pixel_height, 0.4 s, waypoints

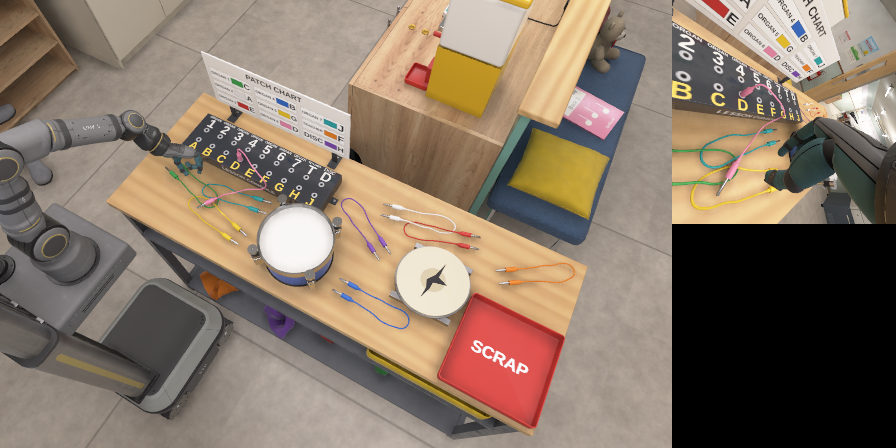R -415 1103 727, 4 97 -24, 99 0 15, 13, tips 12 21 105, 13 58 105, 5 37 62. Base. Camera 1259, 0 89 45, 100 0 0

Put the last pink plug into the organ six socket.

R190175155491541501499t500500500i500500501m500500500 B500500500
